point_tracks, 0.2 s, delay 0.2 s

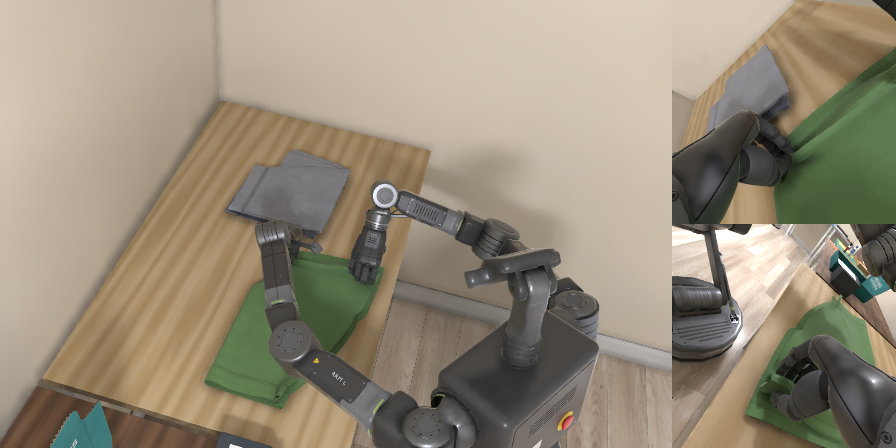R 91 133 1810, -8 68 73, -27 69 -67, 20, tips 15 29 124, 21 63 125, 4 63 125, -12 63 122, -27 65 109. L -120 88 1829, -8 67 74, -27 70 -66, 0, tips 16 -47 121, 22 -58 126, 4 -54 124, -13 -50 122, -28 -52 109. Base. Camera 1424, 9 -68 -73
0: (375.5, 243.8, 1.722)
1: (371.9, 268.6, 1.823)
2: (368.2, 280.0, 1.797)
3: (0.015, 0.029, 0.124)
4: (0.021, 0.063, 0.125)
5: (0.004, 0.063, 0.125)
6: (-0.012, 0.063, 0.122)
7: (-0.027, 0.065, 0.109)
10: (290.9, 226.2, 1.740)
11: (288.1, 259.6, 1.822)
12: (290.5, 254.0, 1.836)
13: (0.016, -0.047, 0.121)
14: (0.022, -0.058, 0.126)
15: (0.004, -0.054, 0.124)
16: (-0.013, -0.050, 0.122)
17: (-0.028, -0.052, 0.109)
base: (0.000, 0.000, 0.000)

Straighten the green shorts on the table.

0: (376.6, 242.7, 1.726)
1: (373.4, 265.9, 1.830)
2: (368.7, 280.6, 1.796)
3: (0.015, 0.023, 0.124)
4: (0.021, 0.071, 0.125)
5: (0.004, 0.072, 0.125)
6: (-0.012, 0.072, 0.122)
7: (-0.027, 0.074, 0.109)
10: (290.6, 228.0, 1.744)
11: (287.6, 261.5, 1.825)
12: (290.0, 255.9, 1.839)
13: (0.021, -0.078, 0.101)
14: (0.019, -0.032, 0.114)
15: (0.005, -0.043, 0.119)
17: (-0.028, -0.053, 0.109)
